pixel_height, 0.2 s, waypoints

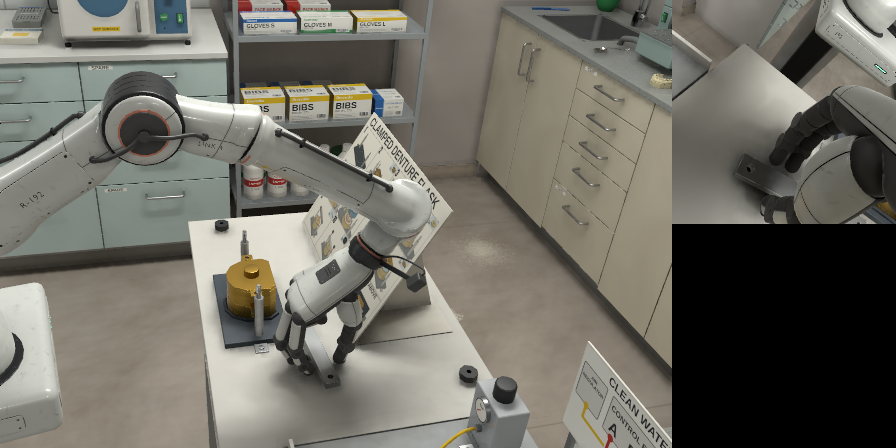R 22 802 877, 5 100 2, -96 5 -28, 37, tips 20 37 177, 33 93 178, 9 97 178, -15 58 85, -31 57 77. Base. Camera 824, 3 52 85, 100 -6 0

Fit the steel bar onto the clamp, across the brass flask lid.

R321356023500500500504t501501500i501508501m500502500r500500505l501500505 B500500500
